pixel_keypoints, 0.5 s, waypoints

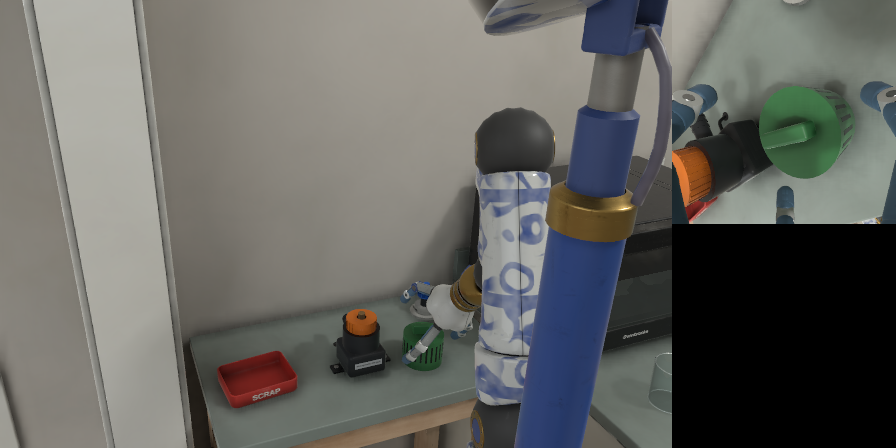R 171 205 1226, -37 50 78, 45 84 -31, 129, tips 0 -67 146, 63 38 145, -66 39 145. Base. Camera 1622, 0 -91 -41

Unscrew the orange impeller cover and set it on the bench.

R581554485544582482578651465t500508500i487491501m516489502 B500500500
